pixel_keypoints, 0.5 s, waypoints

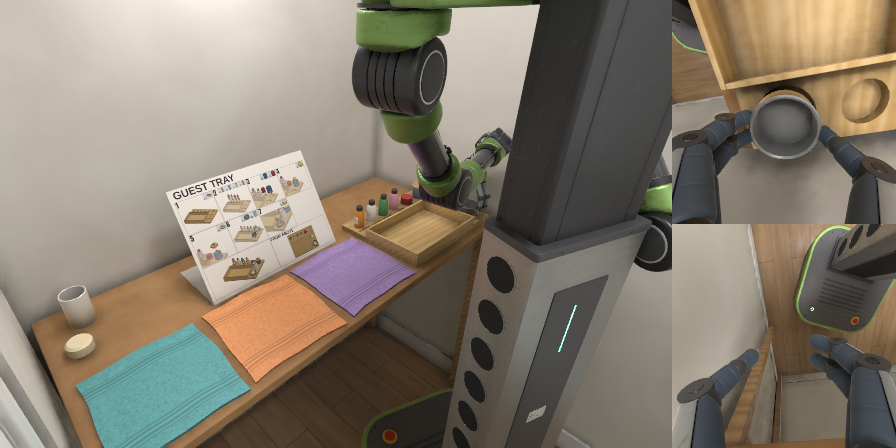R 558 112 1177, 1 87 50, -74 34 -58, 55, tips 0 -37 146, 12 36 147, -12 36 147. L 445 -70 1354, 1 87 49, -48 -43 77, 68, tips 0 44 145, 12 -41 146, -12 -40 146. Base. Camera 677, -2 -87 -50

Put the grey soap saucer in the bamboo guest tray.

R698503500695548500683564500t500500500i500500500m500500500 L636419502623463498638476506t500484498i500514498m500514498 B500500500
